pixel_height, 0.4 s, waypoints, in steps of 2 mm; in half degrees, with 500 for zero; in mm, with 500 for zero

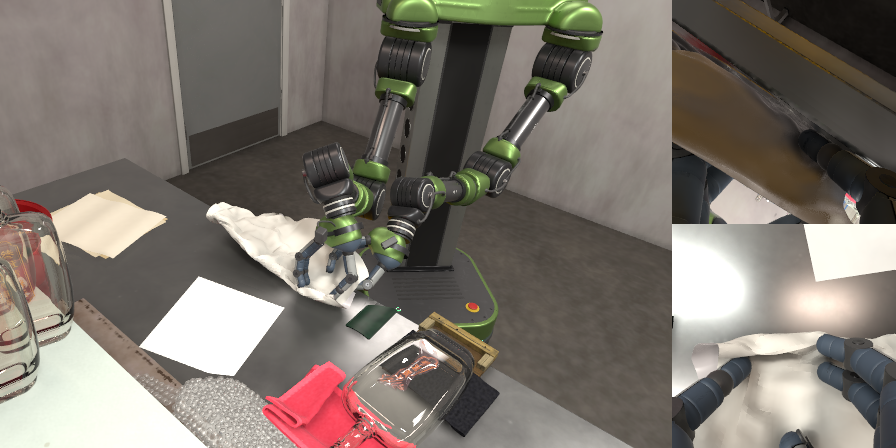R 13 623 727, -27 90 -34, -88 -9 48, 48, tips 0 -33 145, 12 32 146, -12 32 147. L 49 621 764, -84 37 -39, 53 54 -65, 20, tips 0 20 146, 12 -18 146, -12 -18 146. Camera 1403, 4 55 84, 100 -7 0

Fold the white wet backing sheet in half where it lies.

R318286390500500500499t500500500i500500500m500499500 L337276389501500500507t500506502i500500501m500501500
